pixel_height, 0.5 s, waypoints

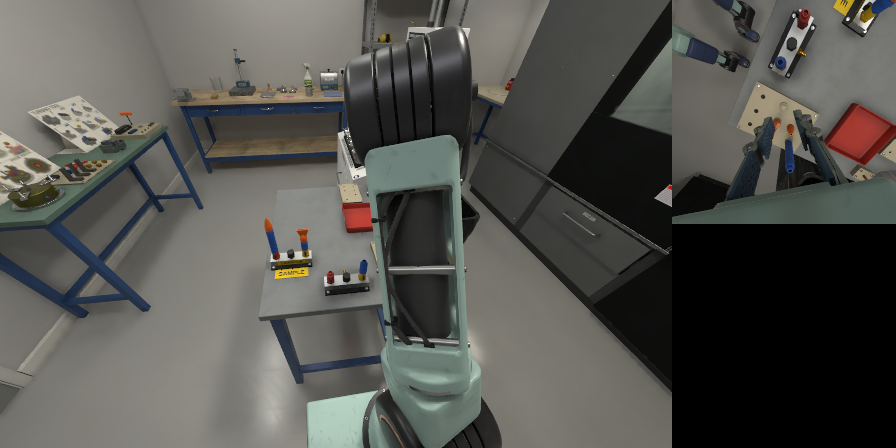R 164 478 513, 0 100 -1, -76 1 65, 36. Base. Camera 662, 0 67 75, 100 0 0

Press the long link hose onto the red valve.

R410214180500432500500 B500500500
